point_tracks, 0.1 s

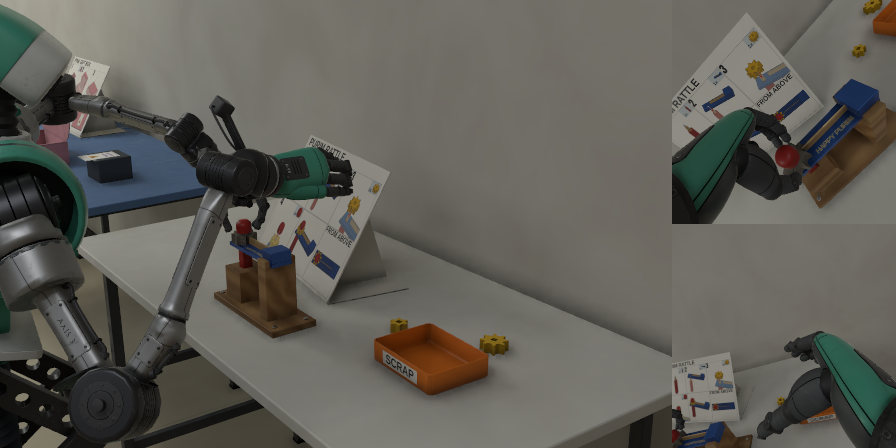R -49 -68 1372, 0 22 98, 95 -30 7, 96, tips 15 -12 123, 21 106 124, 4 106 125, -13 107 122, -28 104 102. L -190 0 1817, 1 95 32, -94 12 -33, 43, tips 16 -18 124, 24 -75 125, 6 -76 126, -9 -39 63, -22 -40 58. Base. Camera 1484, -2 -95 -31
0: (300.3, 155.6, 1.255)
1: (267.1, 189.5, 1.368)
2: (339.2, 167.4, 1.376)
3: (0.015, -0.012, 0.123)
4: (0.021, 0.106, 0.124)
5: (0.004, 0.106, 0.125)
6: (-0.013, 0.107, 0.122)
7: (-0.028, 0.104, 0.102)
10: (238.9, 165.8, 1.779)
11: (226.3, 224.7, 1.807)
12: (256.5, 221.1, 1.828)
13: (0.016, -0.018, 0.124)
14: (0.024, -0.075, 0.125)
15: (0.006, -0.076, 0.126)
16: (-0.009, -0.039, 0.063)
17: (-0.022, -0.040, 0.058)
base: (0.000, 0.000, 0.000)

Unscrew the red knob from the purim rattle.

0: (300.4, 155.7, 1.255)
1: (267.3, 189.7, 1.369)
2: (339.4, 167.6, 1.376)
10: (238.5, 165.3, 1.780)
11: (226.5, 222.4, 1.820)
12: (257.2, 222.4, 1.816)
14: (0.024, -0.076, 0.125)
16: (-0.009, -0.039, 0.064)
17: (-0.022, -0.040, 0.059)
